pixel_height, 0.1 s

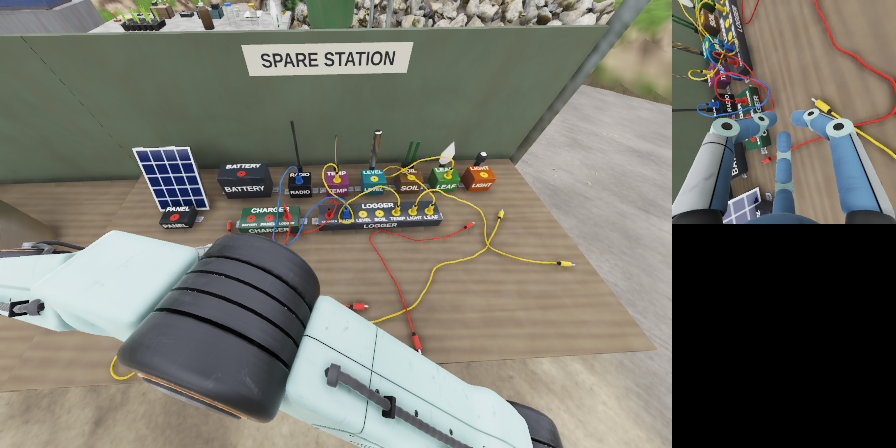R -253 454 213, 58 70 41, -59 71 -39, 20, tips 0 -18 146, 16 9 146, -16 9 147. Base. Head -3 54. Camera 581, 0 81 58, 100 0 0

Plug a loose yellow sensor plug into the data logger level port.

R217278081500497499500t500500500i500500500m500500500 B500500500 E500499
